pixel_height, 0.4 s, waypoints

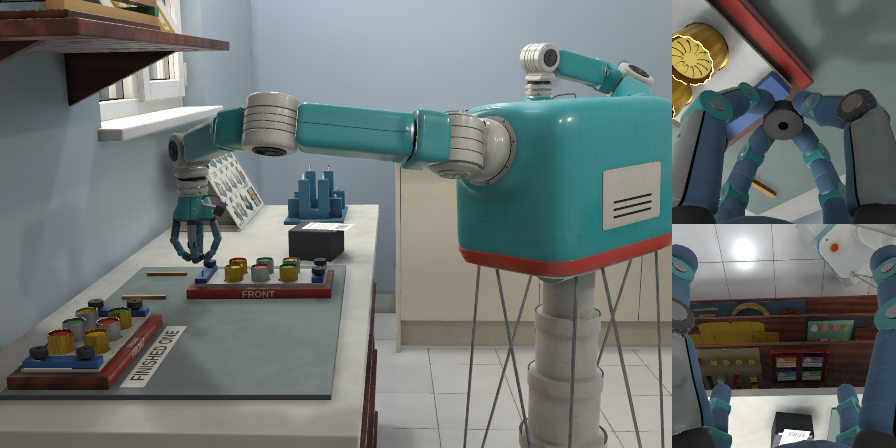R 476 200 1831, 0 100 0, -77 0 -63, 126, tips 0 -73 123, 72 0 123, 0 72 123, -72 0 123. L -286 362 1493, 0 100 1, 0 1 -100, 21, tips 0 17 122, 18 0 122, 0 -17 122, -17 0 122. Base. Camera 457, 0 20 98, 100 2 0

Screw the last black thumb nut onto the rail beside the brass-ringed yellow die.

R536148258 L199253093500464500486t500488494i482500491m500517491r516500492 B500500500
